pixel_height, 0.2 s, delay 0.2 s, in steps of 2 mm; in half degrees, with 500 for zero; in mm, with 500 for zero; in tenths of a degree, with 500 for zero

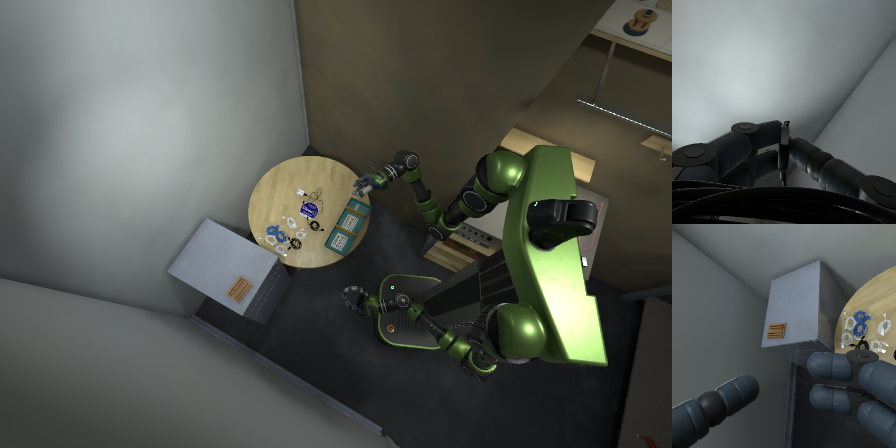R 86 1188 600, -81 57 -13, 24 53 81, 30, tips 0 -24 129, 12 23 131, -12 23 131. L 57 1375 222, -90 -11 42, -42 40 -81, 1, tips 0 11 144, 12 -8 146, -12 -8 146. Base. Camera 1984, 1 93 36, 100 -1 0

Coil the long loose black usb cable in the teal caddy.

R353190398500500500501t500500501i500500500m500499499 L329302307482484502499t500486493i500511495m500512494 B500500500
